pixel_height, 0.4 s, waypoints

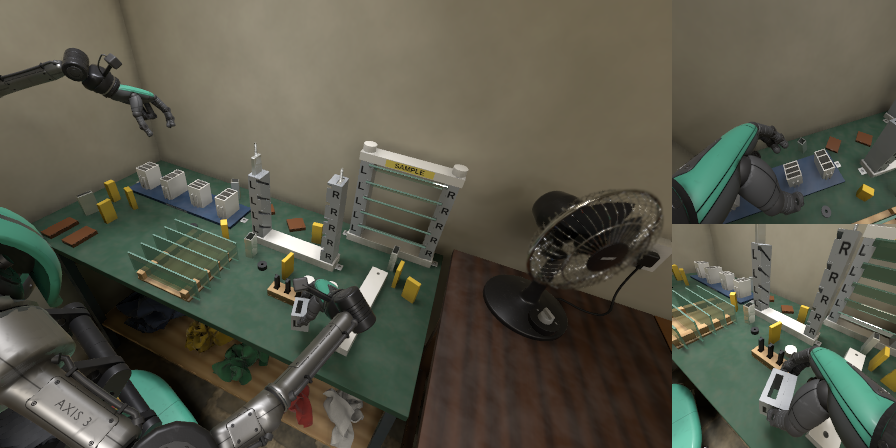R -13 623 456, -46 89 4, 10 1 100, 46, tips 15 16 124, 23 76 125, 5 77 125, -10 40 59, -21 40 54. L -478 402 904, 42 89 -15, -34 0 -94, 65, tips 15 -6 124, 24 -86 125, 6 -87 125, -10 -41 66, -22 -39 59. Base. Camera 721, 6 62 78, 99 -10 0

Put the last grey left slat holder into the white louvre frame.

R299270173500506500485t504539487i498479495m500479493r500502496l500501498 L159126319500500500501t500500500i500499500m500499500r500500500l501500500 B500500500
